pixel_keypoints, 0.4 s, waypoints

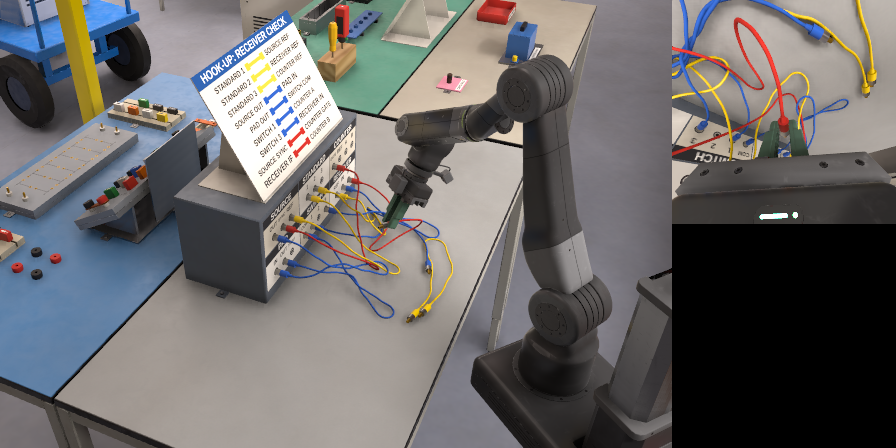R 128 -7 1696, -42 84 35, 45 53 -72, 14. Camera 1136, 0 -80 -60

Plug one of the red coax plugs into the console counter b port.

R572372544547423553548431558
